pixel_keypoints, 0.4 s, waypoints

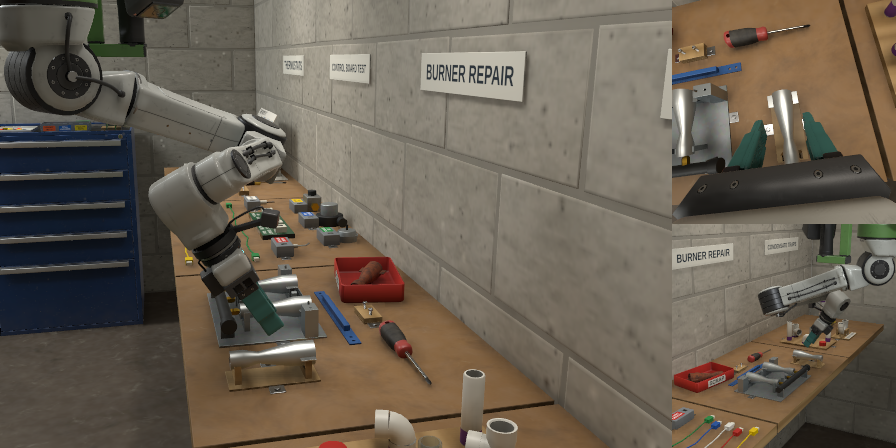R -102 140 1035, 51 80 33, 26 23 -94, 52. Base. Camera 481, 1 -97 -23

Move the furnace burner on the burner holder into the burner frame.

R394606519433681517441709518 B500500500
